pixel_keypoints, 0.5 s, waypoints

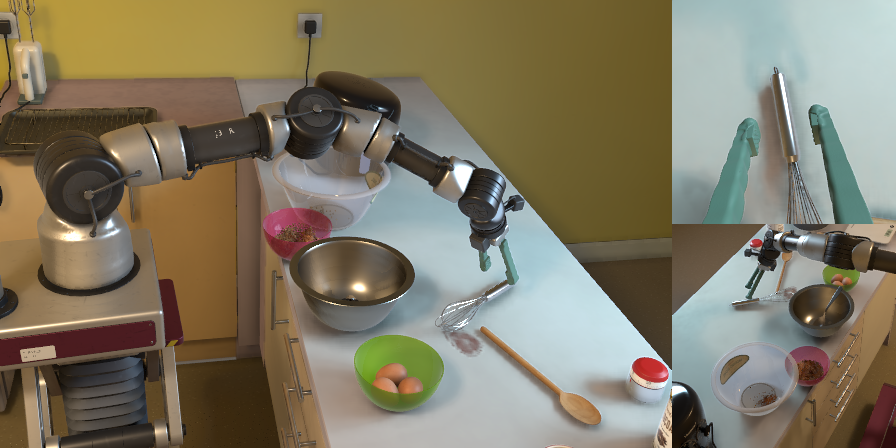R 341 97 1597, 28 58 76, 73 39 -56, 50. Camera 940, 6 -86 -50

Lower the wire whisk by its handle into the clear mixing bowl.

R652523503647561503675582503
